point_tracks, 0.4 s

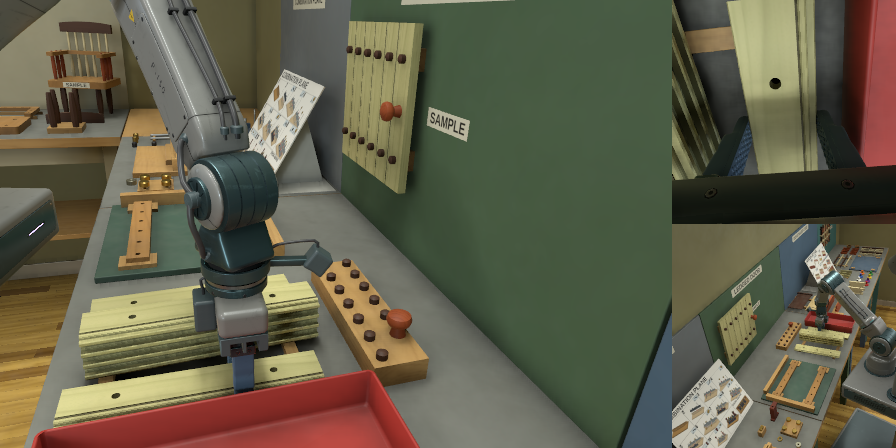R -109 174 550, -5 92 38, 30 38 -87, 55. Base. Camera 1212, 5 -92 -38
0: (235.7, 283.5, 0.504)
1: (235.1, 354.9, 0.583)
2: (243.7, 398.3, 0.517)
base: (0.000, 0.000, 0.000)

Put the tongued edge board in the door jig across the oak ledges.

0: (233.7, 247.8, 0.490)
1: (234.2, 330.2, 0.561)
2: (240.7, 361.5, 0.511)
